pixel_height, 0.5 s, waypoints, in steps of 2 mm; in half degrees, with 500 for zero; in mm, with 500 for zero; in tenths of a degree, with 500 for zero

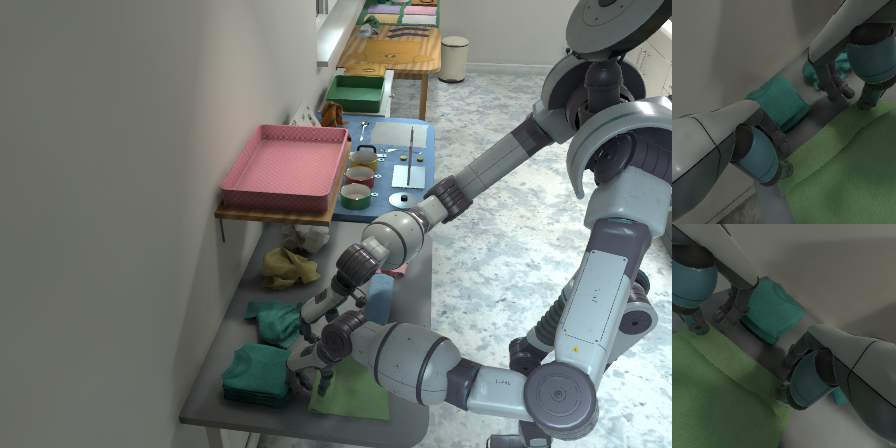R -44 1110 1099, 12 99 -2, -99 12 -3, 14, tips 22 41 153, 30 75 154, 6 75 155. L -66 1109 939, 11 99 -2, 94 -11 -31, 15, tips 21 -40 153, 30 -76 155, 6 -75 154. Base. Camera 1892, -1 56 83, 100 1 0

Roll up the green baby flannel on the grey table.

R323344383500500500501t500500500i500501500m500500500 L314393381500500499501t500500500i500501500m500499501 B500500500
